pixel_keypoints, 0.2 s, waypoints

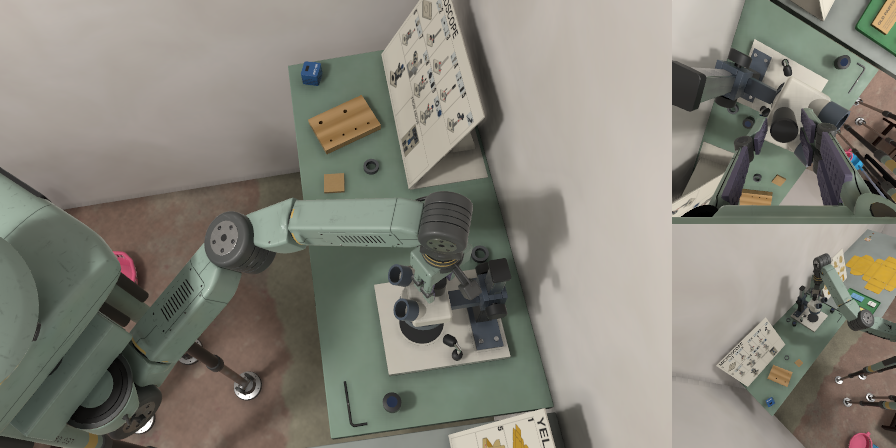R 178 100 1056, 10 41 90, -83 54 -15, 42. Base. Camera 1295, -10 -42 -90

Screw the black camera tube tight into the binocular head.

R603547499601557508599611491 B500500500
